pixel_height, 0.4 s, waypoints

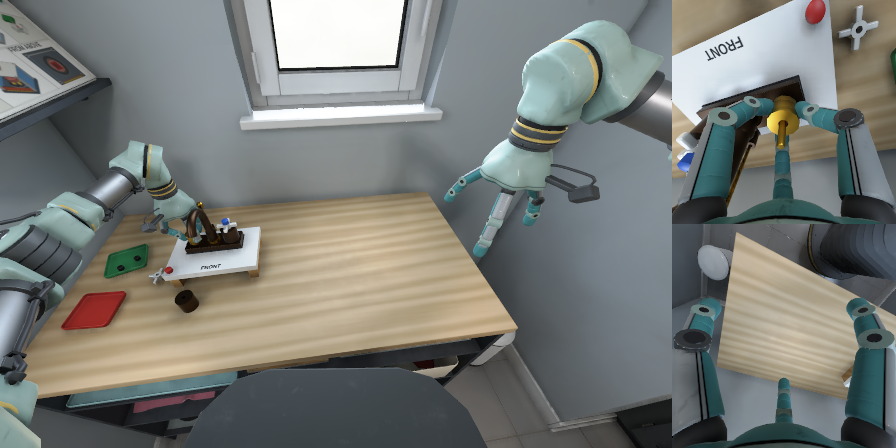R 277 306 333, 0 100 0, -100 0 -1, 142, tips 0 -82 147, 71 41 147, -71 41 147. L -416 512 493, 4 100 1, -93 4 -35, 28, tips 0 22 146, 21 -9 146, -16 -13 145. Base. Camera 627, 0 69 72, 100 0 0

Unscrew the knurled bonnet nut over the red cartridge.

R485219322500500500500 L192234113499475500486t500474486i464513477m526523479 B500501500
